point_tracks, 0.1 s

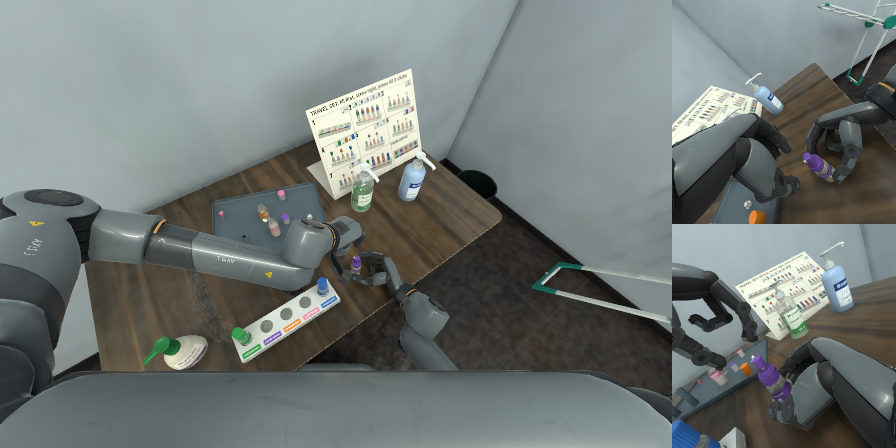R 63 123 741, -89 2 46, 26 -81 52, 35, tips 16 20 123, 26 71 125, 6 71 124, -13 40 65. L 30 63 674, 1 47 88, -65 67 -35, 34, tips 17 -22 124, 26 -72 125, 6 -72 125, -13 -40 66. Base. Head 0 57. Camera 727, 0 -55 -84
0: (399.9, 269.2, 0.685)
1: (355.2, 275.4, 0.727)
2: (359.3, 258.0, 0.755)
3: (0.016, 0.020, 0.123)
4: (0.026, 0.071, 0.125)
5: (0.006, 0.071, 0.124)
6: (-0.013, 0.040, 0.065)
10: (348.5, 225.7, 0.568)
11: (340.0, 255.0, 0.664)
12: (353.5, 240.2, 0.683)
13: (0.017, -0.022, 0.124)
14: (0.026, -0.072, 0.125)
15: (0.006, -0.072, 0.125)
16: (-0.013, -0.040, 0.066)
base: (0.000, 0.000, 0.000)
head: (-0.002, 0.994)

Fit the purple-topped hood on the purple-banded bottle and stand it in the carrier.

0: (399.7, 269.1, 0.685)
1: (354.3, 278.6, 0.722)
2: (359.8, 255.0, 0.760)
3: (0.017, 0.012, 0.123)
4: (0.027, 0.082, 0.125)
5: (0.006, 0.082, 0.124)
6: (-0.013, 0.040, 0.066)
10: (329.5, 215.2, 0.598)
11: (325.1, 246.4, 0.692)
12: (335.4, 230.5, 0.715)
13: (0.017, -0.021, 0.124)
16: (-0.013, -0.041, 0.066)
